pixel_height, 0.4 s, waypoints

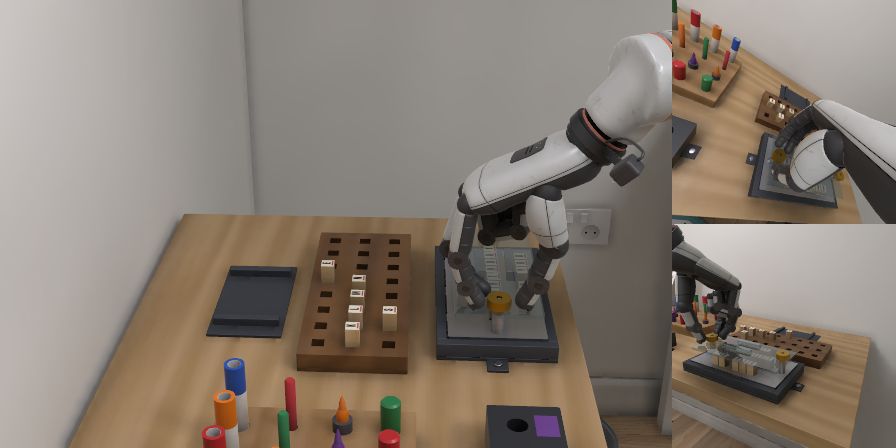R 175 564 966, -1 100 2, -94 -1 33, 29, tips 20 41 176, 34 92 178, 9 91 178, -14 58 82, -31 59 74. Base. Camera 642, -1 44 90, 100 2 0

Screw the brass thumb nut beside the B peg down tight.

R501290078500500500513t500493500i499506500m500507500r500499508l500498508 B500500500
